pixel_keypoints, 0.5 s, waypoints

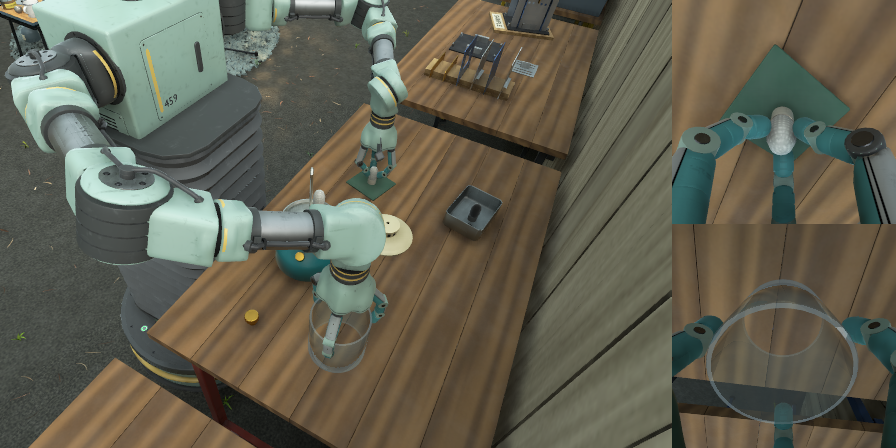R 9 170 753, -7 68 73, 65 59 -48, 104, tips 0 -61 147, 51 29 147, -52 29 147. L 100 -145 1154, -8 68 73, -90 27 -34, 22, tips 0 17 147, 18 -10 146, -16 -10 147. Base. Camera 790, 7 -68 -73

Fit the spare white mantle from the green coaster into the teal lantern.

R510584499485612495525676504t500511500i482492499m517493500 L546331455534393461544390457t500496498i495503497m506504497 B500500500
